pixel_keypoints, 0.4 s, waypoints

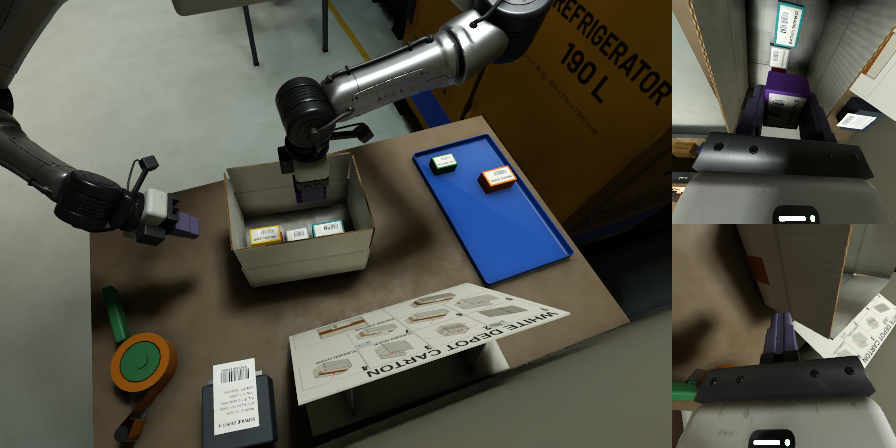R -275 7 703, 64 26 72, 74 -45 -50, 0. L -48 -75 681, -2 48 88, 20 86 -47, 42. Base. Camera 808, 2 -49 -87

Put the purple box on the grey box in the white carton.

R290477499353507500358500500 L449373500457456504453424496 B500500500
